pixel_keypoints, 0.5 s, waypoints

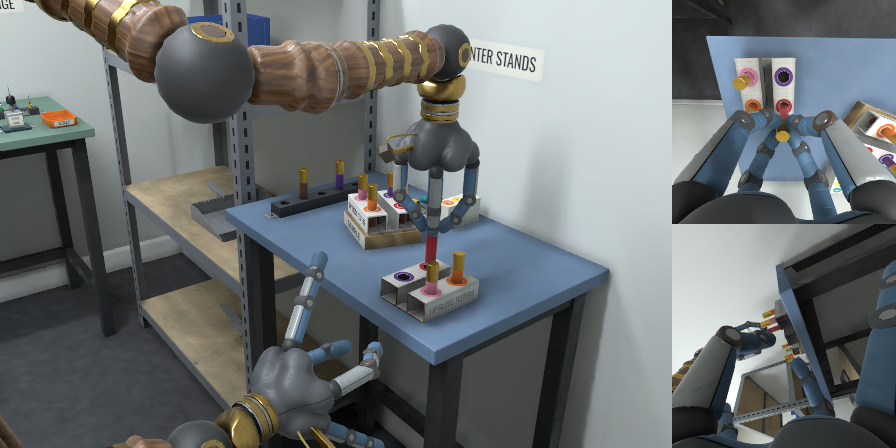R 29 182 941, 67 -30 68, -69 9 72, 40, tips 0 -30 179, 146 0 158, 0 30 179, -146 0 157. L 163 -2 1102, 0 91 41, -99 -6 13, 13, tips 0 15 178, 17 0 178, 0 -17 178, -15 0 178. Base. Camera 1366, 0 -91 -40

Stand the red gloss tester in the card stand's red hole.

R461745500535688499504685502t500501500i499500500m500500500r501500500 L598405503588506502600506503t500486492i479500488m500521488r521500487 B500500500
